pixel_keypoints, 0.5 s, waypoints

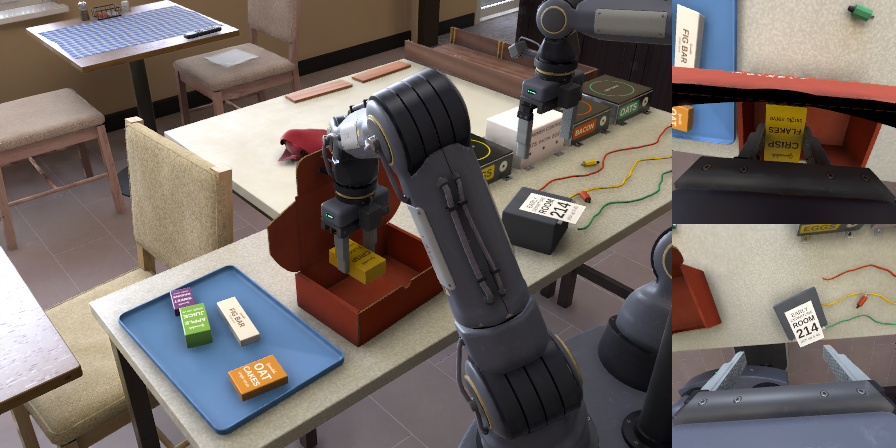R 371 -147 1236, 3 85 53, 79 -35 51, 110. L 34 57 1172, 3 85 53, 73 -38 57, 48. Base. Camera 776, -3 -85 -53

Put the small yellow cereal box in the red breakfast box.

R716278500683391500729360500 L519507530532581527507605530 B500500500
